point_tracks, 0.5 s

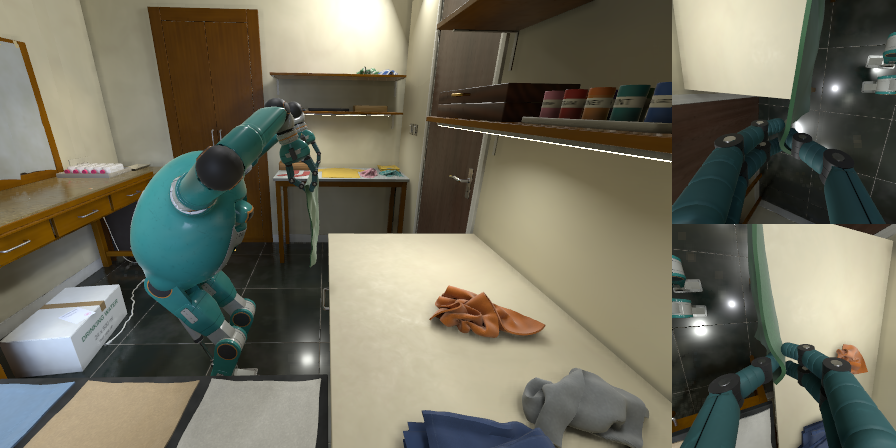R -84 -117 947, 35 84 42, 94 -34 -10, 0, tips 0 -11 147, 12 5 147, -12 5 148. L -93 -255 1311, 35 90 26, -94 34 10, 0, tips 0 6 147, 12 -7 148, -12 -4 147. Base. Camera 1347, 1 -93 -36
0: (292.5, 149.2, 0.896)
1: (305.1, 186.5, 0.948)
2: (311.1, 184.3, 0.946)
3: (0.000, -0.011, 0.147)
4: (0.012, 0.005, 0.147)
5: (-0.012, 0.005, 0.148)
10: (302.8, 136.9, 1.279)
11: (311.2, 164.8, 1.312)
12: (315.5, 163.1, 1.310)
13: (0.000, 0.006, 0.147)
14: (0.012, -0.007, 0.148)
15: (-0.012, -0.004, 0.147)
base: (0.000, 0.000, 0.000)

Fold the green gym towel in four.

0: (296.0, 163.4, 0.911)
1: (306.3, 199.9, 0.963)
2: (312.2, 198.0, 0.962)
3: (0.000, 0.022, 0.126)
4: (0.012, -0.019, 0.134)
5: (-0.012, -0.020, 0.133)
10: (304.8, 147.0, 1.295)
11: (311.8, 174.6, 1.328)
12: (316.1, 173.2, 1.327)
13: (0.000, -0.010, 0.138)
14: (0.012, 0.007, 0.141)
15: (-0.012, 0.008, 0.141)
